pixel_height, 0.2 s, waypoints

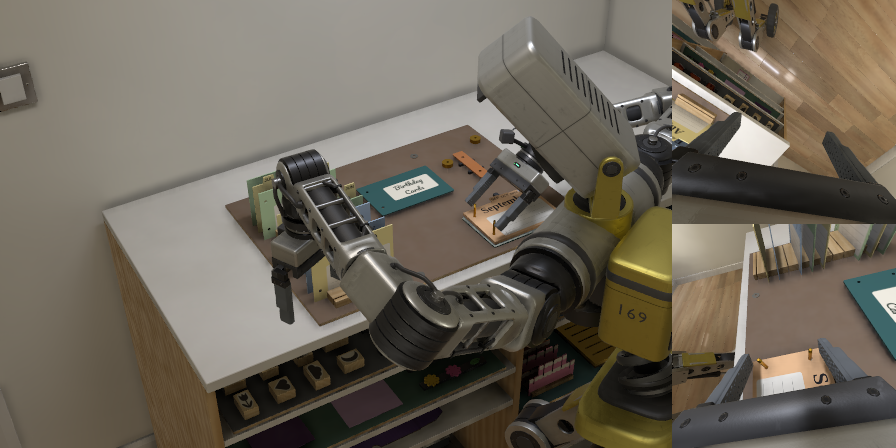R 241 1117 1557, -69 62 -37, -48 -1 88, 88. L -82 927 1103, 0 100 0, -60 0 -80, 110. Base. Camera 1172, -3 59 81, 100 5 0

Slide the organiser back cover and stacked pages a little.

R484215045500500500500 B500500500
